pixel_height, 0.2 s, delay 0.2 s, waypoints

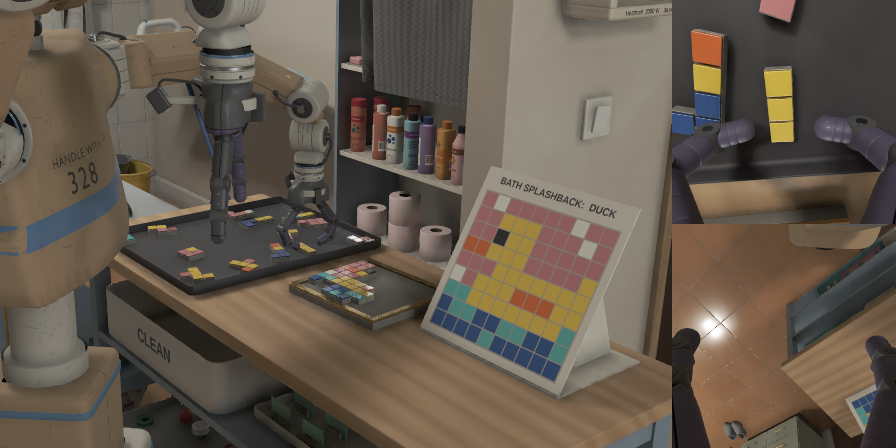R -115 330 1040, 0 100 0, 6 0 100, 126, tips 0 -74 146, 0 74 147. L -47 670 1859, 0 100 -1, 83 1 56, 42, tips 0 30 130, 0 -29 131. Base. Camera 688, 0 32 95, 100 -1 0

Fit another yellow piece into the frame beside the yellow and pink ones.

R229209357500500500500i500500500 L305245017500500500490t500496499i500505499
